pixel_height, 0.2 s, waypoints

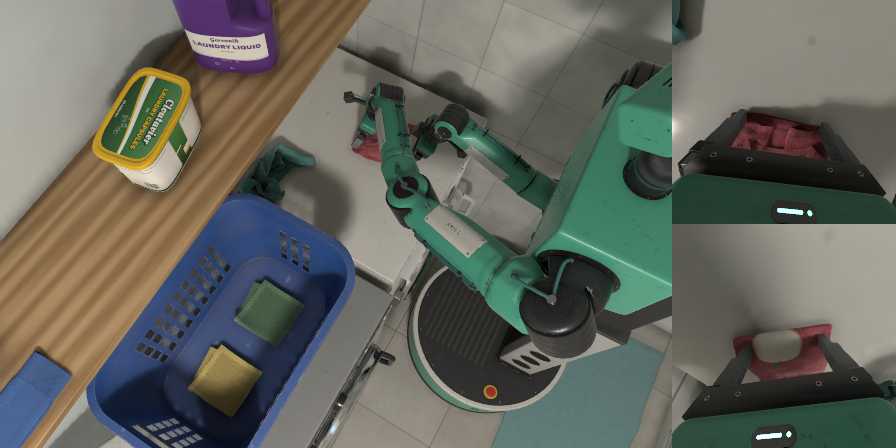R 202 1374 779, -36 92 17, -42 1 -91, 98. L 57 1384 848, -28 95 14, 41 -1 91, 107. Base. Camera 1403, -2 93 36, 100 2 0

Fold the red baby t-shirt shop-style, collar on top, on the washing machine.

R410145029500499500501 L362128018500499500500 B500499500
